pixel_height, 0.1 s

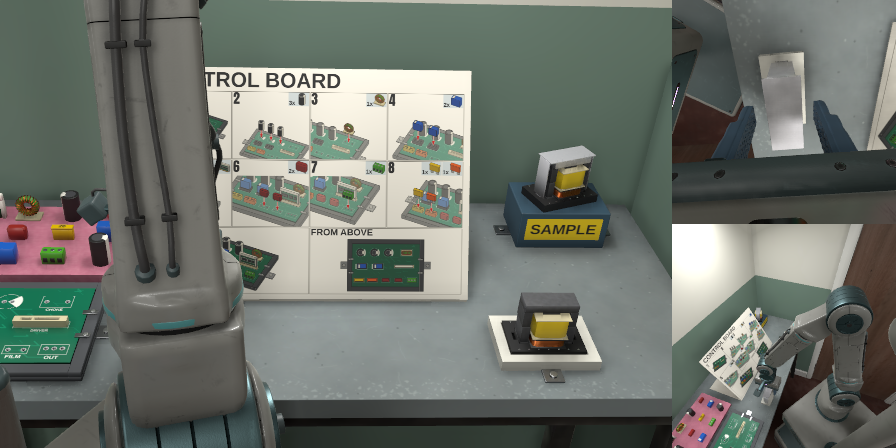R -152 600 720, 0 100 0, -5 0 100, 56. Camera 672, 2 54 84, 100 -3 0

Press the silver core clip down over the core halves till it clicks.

R185317072500500500500
